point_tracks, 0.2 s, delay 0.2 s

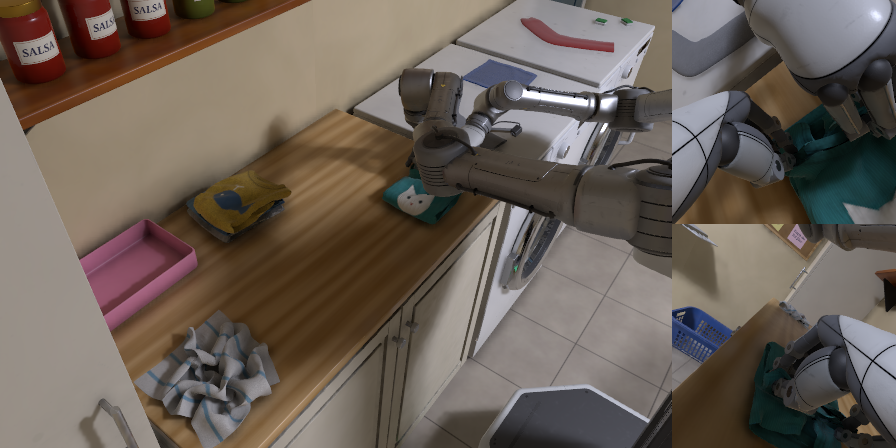R 294 -100 1427, -26 90 36, -57 16 -80, 0, tips 18 48 132, 28 60 136, 7 59 135, -11 53 132. L 208 -148 1478, -26 90 36, -57 16 -80, 0, tips 19 -51 131, 26 -63 136, 5 -60 135, -11 -55 131. Base. Camera 915, 0 -75 -67
0: (469.4, 137.3, 1.384)
1: (454.5, 182.6, 1.435)
2: (451.2, 183.4, 1.419)
3: (0.018, 0.048, 0.132)
4: (0.028, 0.060, 0.136)
5: (0.007, 0.059, 0.135)
6: (-0.011, 0.053, 0.132)
10: (430.3, 121.2, 1.434)
11: (413.8, 166.1, 1.470)
12: (417.3, 165.4, 1.486)
13: (0.019, -0.051, 0.131)
14: (0.026, -0.063, 0.136)
15: (0.005, -0.060, 0.135)
16: (-0.011, -0.055, 0.131)
base: (0.000, 0.000, 0.000)

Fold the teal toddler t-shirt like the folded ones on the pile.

0: (466.3, 138.6, 1.371)
1: (455.1, 182.1, 1.437)
2: (451.1, 184.3, 1.421)
3: (0.017, 0.041, 0.134)
4: (0.025, 0.060, 0.135)
5: (0.007, 0.061, 0.135)
6: (-0.011, 0.061, 0.132)
10: (428.4, 121.7, 1.423)
11: (415.4, 166.3, 1.474)
12: (419.6, 164.4, 1.490)
13: (0.017, -0.040, 0.134)
14: (0.025, -0.060, 0.136)
15: (0.006, -0.061, 0.135)
16: (-0.011, -0.062, 0.131)
